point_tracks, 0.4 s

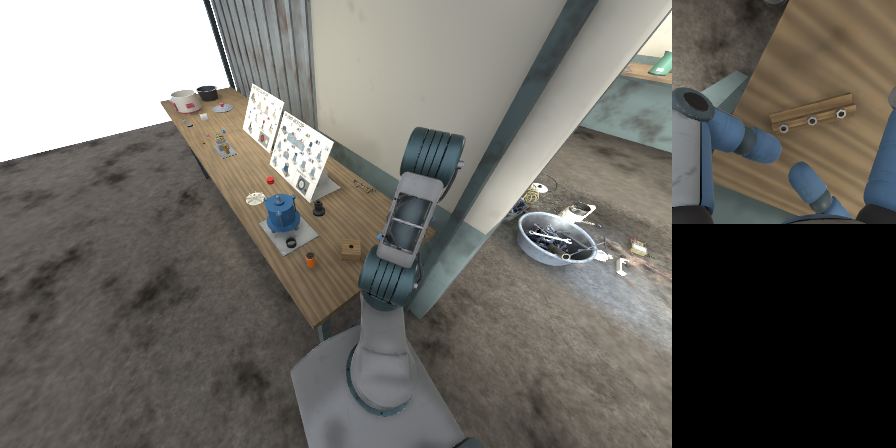R 276 24 884, -1 67 74, -40 -68 62, 16, tips 0 -17 127, 124 0 138, 0 19 127, -123 0 138. Base. Camera 733, 0 -67 -74
0: (413.1, 207.1, 0.795)
1: (407.8, 232.4, 0.873)
2: (402.4, 226.0, 0.895)
3: (0.000, -0.017, 0.127)
4: (0.124, 0.000, 0.138)
5: (0.000, 0.019, 0.127)
6: (-0.123, 0.000, 0.138)
base: (0.000, 0.000, 0.000)

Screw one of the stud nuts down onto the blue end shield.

0: (414.6, 207.9, 0.796)
1: (409.1, 232.6, 0.875)
2: (404.4, 227.1, 0.895)
3: (0.000, -0.016, 0.127)
5: (0.000, 0.016, 0.127)
6: (-0.124, 0.000, 0.138)
